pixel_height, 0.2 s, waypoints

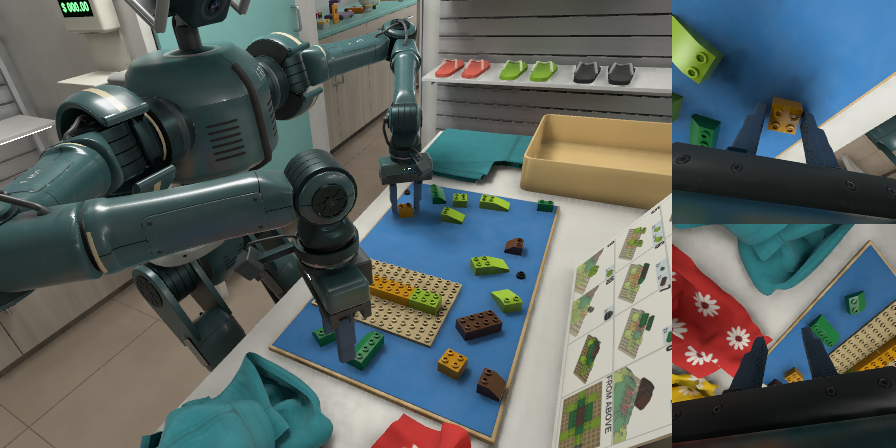R -33 400 374, 0 100 0, -38 0 93, 40. L 116 510 867, 0 100 0, -100 0 -6, 40. Base. Camera 543, -5 53 85, 100 9 0

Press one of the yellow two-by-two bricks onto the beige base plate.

R337336143 L404205032 B500500500
